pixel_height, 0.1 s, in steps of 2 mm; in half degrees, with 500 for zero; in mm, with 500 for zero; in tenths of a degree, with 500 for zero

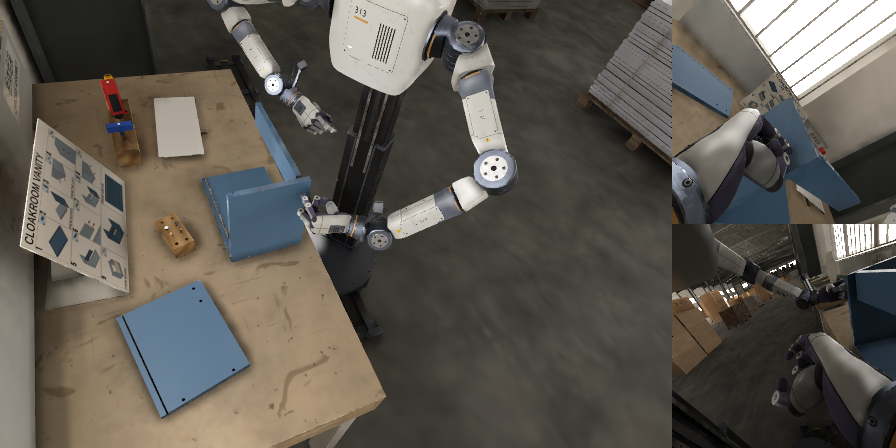R 129 829 1112, 88 47 3, 13 -18 -98, 18, tips 17 31 106, 15 84 118, 6 44 74, -10 40 66, -22 39 60. L 48 798 744, -67 -6 74, 74 -1 67, 0, tips 21 -44 80, 18 -48 125, 6 -44 75, -10 -40 66, -23 -39 60. Base. Camera 1888, 13 76 63, 99 -16 0

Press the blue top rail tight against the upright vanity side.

R328119534507508484496t500502500i500496492r500500500l500500500 L303196545t500500500i500501500m500500500r500500500l500500500 B500500500
